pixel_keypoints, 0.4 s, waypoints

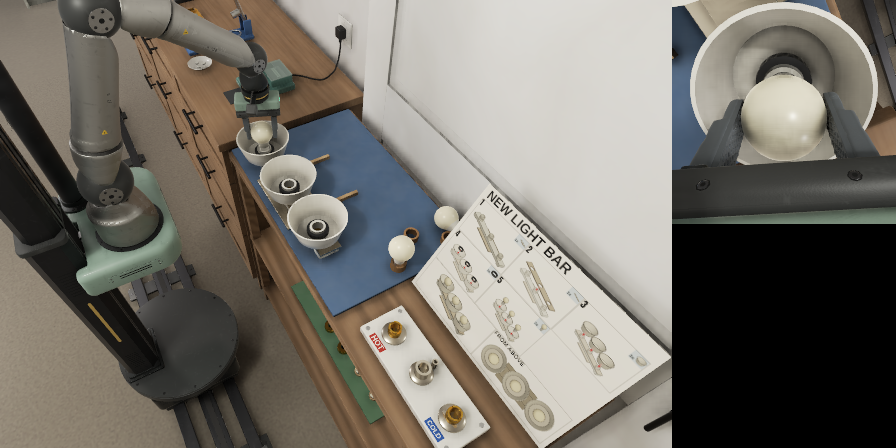R -200 -246 1265, -1 62 78, -99 8 -7, 58. Base. Camera 953, 1 -62 -78

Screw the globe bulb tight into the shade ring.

R420309501434373487417355515
